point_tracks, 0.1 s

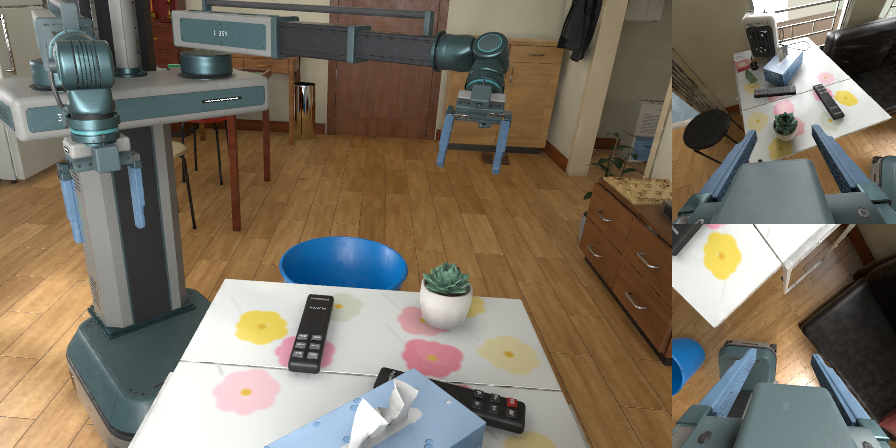R -345 4 806, -3 91 41, -76 24 -60, 80. L 223 -104 890, -28 88 -40, -94 -16 29, 80. Camera 1239, 3 -91 -40
0: (97.3, 149.3, 0.758)
1: (141.2, 218.0, 0.836)
2: (74.2, 233.9, 0.776)
10: (479.5, 105.2, 0.937)
11: (437.8, 157.5, 0.905)
12: (498.1, 165.3, 0.875)

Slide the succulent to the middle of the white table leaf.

0: (100.2, 168.2, 0.769)
1: (143.3, 234.2, 0.848)
2: (77.5, 251.1, 0.788)
10: (477.3, 120.3, 0.950)
11: (436.1, 171.8, 0.915)
12: (495.7, 179.9, 0.886)
